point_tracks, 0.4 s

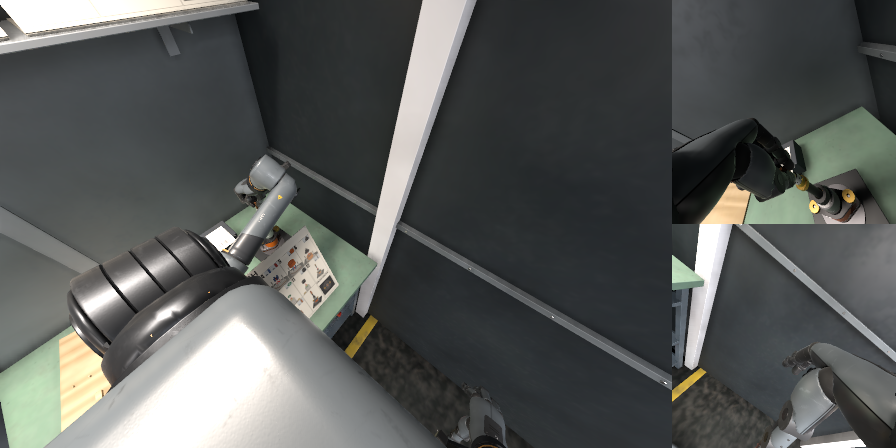R 305 460 544, -1 62 79, 64 -60 47, 96, tips 17 -13 122, 29 106 123, 6 107 125, -18 107 121. L -280 -74 788, -5 60 80, 89 38 -24, 0, tips 18 -38 123, 24 -55 125, 6 -54 124, -13 -42 57. Base. Head 40 52. Camera 1655, 0 -62 -78
0: (487.6, 415.3, 0.449)
1: (451.2, 437.5, 0.516)
2: (469.4, 389.5, 0.571)
3: (0.017, -0.013, 0.122)
4: (0.029, 0.106, 0.123)
5: (0.006, 0.107, 0.125)
6: (-0.018, 0.107, 0.121)
10: (246.2, 175.5, 0.692)
11: (257.7, 202.9, 0.785)
12: (253.0, 200.8, 0.790)
13: (0.018, -0.038, 0.123)
14: (0.024, -0.055, 0.125)
15: (0.006, -0.054, 0.124)
16: (-0.013, -0.042, 0.057)
base: (0.000, 0.000, 0.000)
head: (0.698, 0.900)

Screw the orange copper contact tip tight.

0: (487.5, 415.2, 0.449)
1: (451.1, 437.3, 0.517)
2: (469.3, 389.4, 0.571)
4: (0.029, 0.106, 0.124)
10: (244.9, 176.2, 0.690)
11: (255.9, 204.0, 0.782)
12: (254.7, 200.0, 0.793)
13: (0.018, -0.044, 0.121)
14: (0.024, -0.051, 0.123)
15: (0.006, -0.052, 0.123)
16: (-0.013, -0.041, 0.057)
